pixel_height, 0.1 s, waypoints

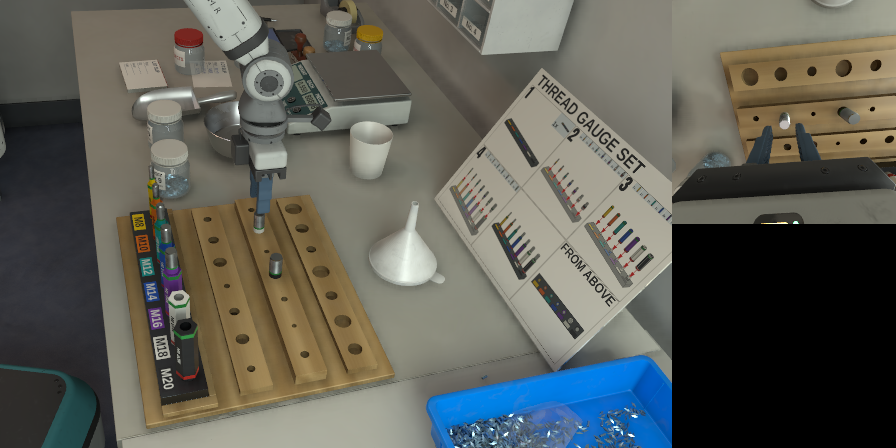R -51 686 889, 0 100 0, 32 0 -95, 32. Base. Camera 782, 7 63 77, 99 -10 0

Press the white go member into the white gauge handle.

R259199091500500499500 B499500500
